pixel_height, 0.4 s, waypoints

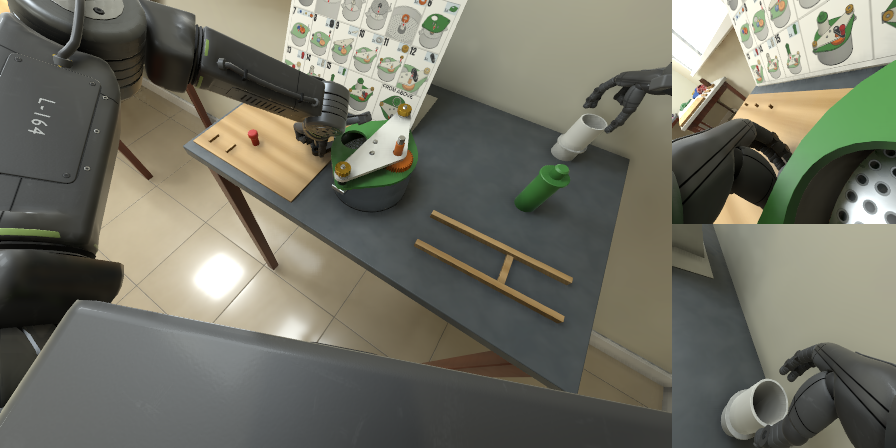R 553 376 478, 0 100 0, -3 0 100, 63, tips 13 2 104, 20 77 106, 5 77 105, -9 33 55, -18 33 50. L -43 468 477, 0 100 0, 41 0 -91, 21, tips 12 -22 104, 20 -56 106, 5 -56 105, -8 -34 55, -18 -33 50. Base. Head 10 60. Camera 487, 0 87 50, 100 0 0

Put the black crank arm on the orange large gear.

R600114111500500500501t500500500i501500500r500500500l500500500 L317144029500500500483t501489497i499507498m500505498r500500496l500500497 B500500500
